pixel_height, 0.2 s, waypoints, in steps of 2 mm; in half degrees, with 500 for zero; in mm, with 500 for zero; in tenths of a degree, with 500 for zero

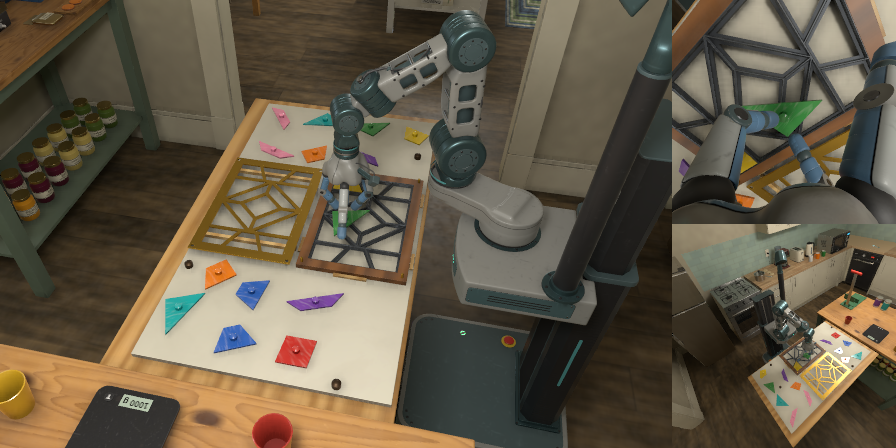R 22 962 1063, 0 100 0, -100 0 8, 26, tips 0 -22 158, 124 0 138, 0 22 157, -124 0 138. Base. Camera 1894, 0 70 72, 100 0 0

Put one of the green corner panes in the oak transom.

R345207458500497500501t500500499i500500500m500499501r499500500 B500500500
